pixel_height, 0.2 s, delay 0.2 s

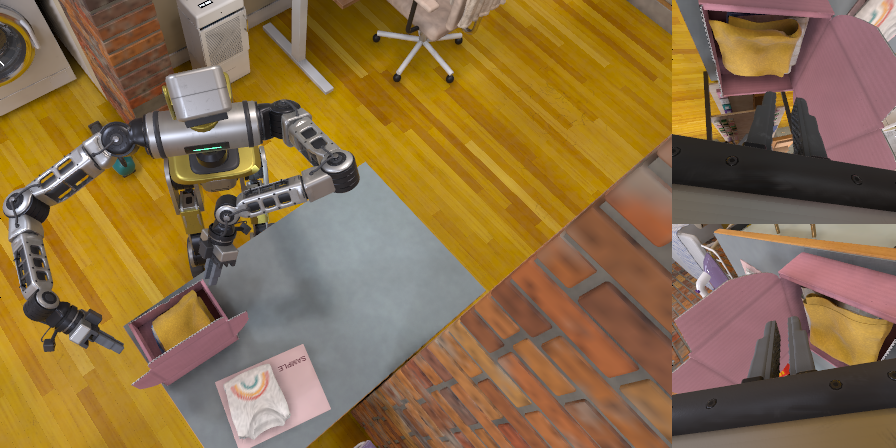R -443 1383 274, 73 60 -34, -37 75 54, 10. L -218 1321 446, -25 78 -57, 58 -35 -74, 18. Base. Camera 1546, 8 90 42, 100 -8 0

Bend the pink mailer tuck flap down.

R113367182482505492490 L218283286505505522504 B500500500
